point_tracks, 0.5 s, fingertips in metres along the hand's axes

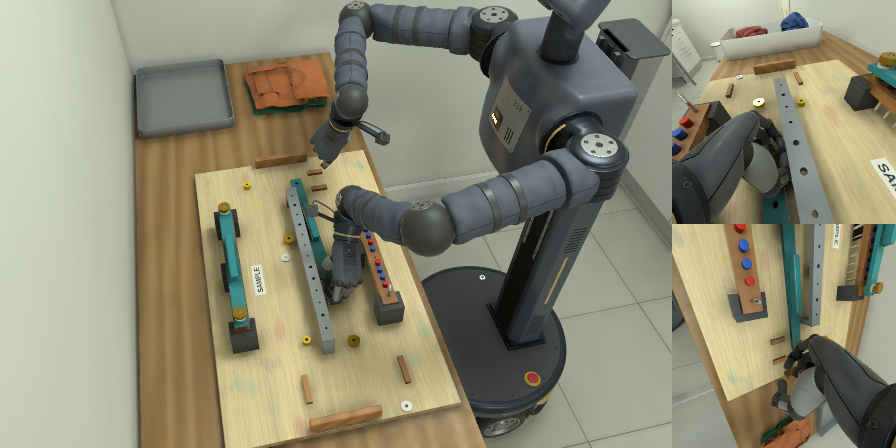R 5 -182 1517, 13 -5 99, -63 77 12, 8, tips 18 30 106, 18 64 107, 6 44 74, -10 40 66, -22 39 60. L -32 161 1362, -48 71 52, -36 -70 62, 1, tips 18 -34 106, 18 -57 108, 6 -44 72, -10 -40 64, -22 -40 58. Base. Camera 1143, 1 -67 -75
0: (330.1, 145.7, 1.398)
1: (340.5, 144.9, 1.516)
2: (333.3, 153.9, 1.519)
3 thumb: (0.018, 0.030, 0.106)
4 index: (0.018, 0.064, 0.107)
5 middle: (0.006, 0.044, 0.074)
6 ring: (-0.010, 0.040, 0.066)
7 little: (-0.022, 0.039, 0.060)
10: (347.1, 259.0, 1.299)
11: (319.1, 291.9, 1.369)
12: (322.4, 299.3, 1.356)
13 thumb: (0.018, -0.034, 0.106)
14 index: (0.018, -0.057, 0.108)
15 middle: (0.006, -0.044, 0.072)
16 ring: (-0.010, -0.040, 0.064)
17 little: (-0.022, -0.040, 0.058)
base: (0.000, 0.000, 0.000)

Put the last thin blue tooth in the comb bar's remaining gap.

0: (330.2, 145.7, 1.398)
1: (340.6, 144.9, 1.515)
2: (333.3, 154.0, 1.519)
3 thumb: (0.017, 0.030, 0.106)
4 index: (0.017, 0.064, 0.107)
6 ring: (-0.010, 0.040, 0.065)
10: (349.2, 253.7, 1.288)
11: (321.0, 287.4, 1.357)
12: (324.2, 294.4, 1.345)
13 thumb: (0.018, -0.038, 0.104)
14 index: (0.019, -0.052, 0.106)
15 middle: (0.006, -0.044, 0.066)
16 ring: (-0.010, -0.040, 0.058)
17 little: (-0.020, -0.040, 0.055)
